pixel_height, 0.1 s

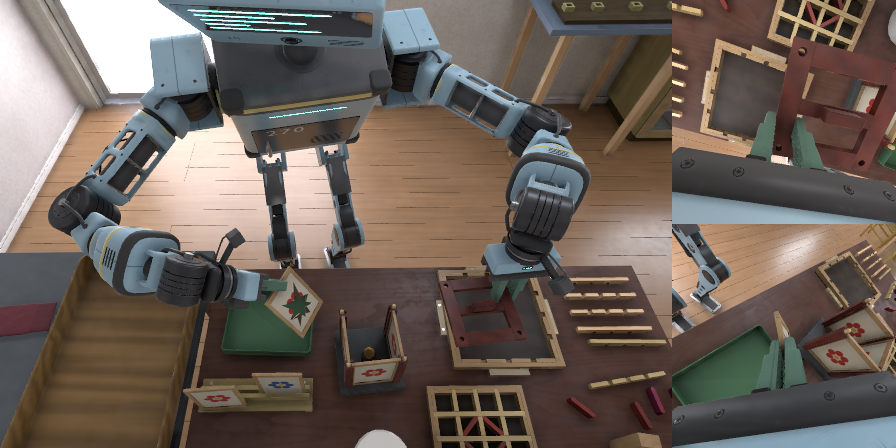R -122 740 387, 65 69 31, 75 -51 -43, 4. L 310 704 350, 1 99 -14, -99 -1 -11, 21. Base. Camera 924, -1 81 59, 100 1 0

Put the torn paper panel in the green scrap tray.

R269291160493484494501 L503292220500500500479
